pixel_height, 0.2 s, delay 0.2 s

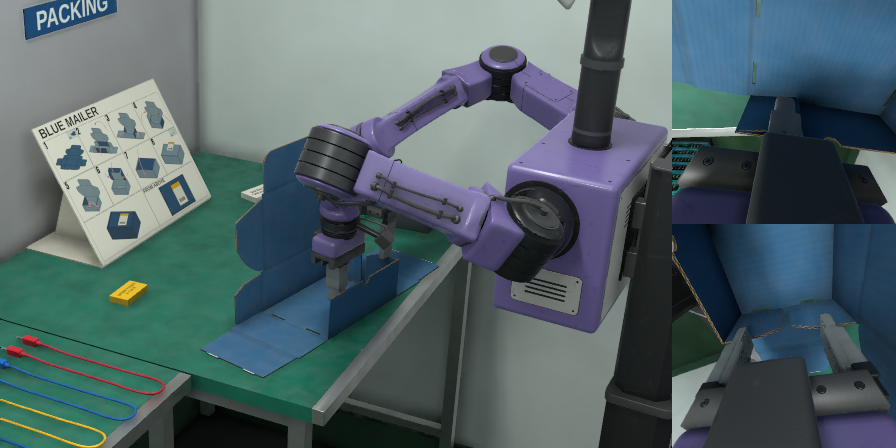R 89 838 1817, 0 100 0, -80 0 59, 82. L 33 863 1653, -1 100 1, 60 0 80, 0. Base. Camera 929, 2 40 92, 100 -4 0

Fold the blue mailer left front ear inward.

R364249078500500500501 L326273109507500495500 B500500500
